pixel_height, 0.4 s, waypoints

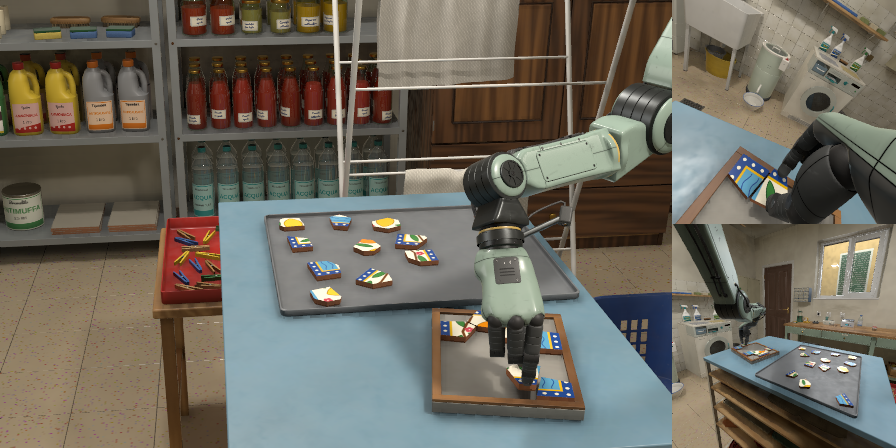R 266 694 1134, 12 99 -1, -7 0 -100, 15, tips 19 31 149, 21 76 151, 8 54 76, -14 52 67. Base. Camera 758, 0 39 92, 100 -1 0

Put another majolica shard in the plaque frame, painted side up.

R522371053500500499485t502520495i503481494m500500500r500500500 B500500500
